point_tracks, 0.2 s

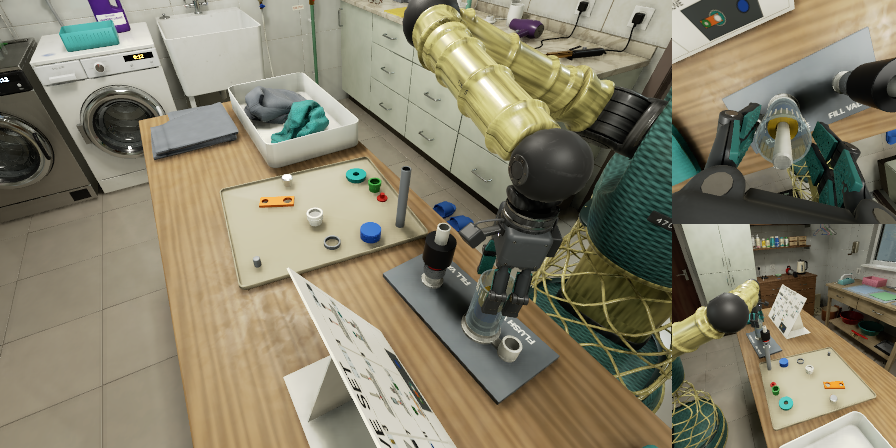R 262 102 588, 3 74 67, 20 -66 72, 69. Camera 612, -3 -74 -67
0: (519.5, 232.1, 0.507)
1: (500.3, 308.7, 0.556)
2: (493.4, 265.4, 0.620)

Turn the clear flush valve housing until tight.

0: (519.8, 232.4, 0.507)
1: (513.0, 308.5, 0.556)
2: (482.7, 266.0, 0.620)
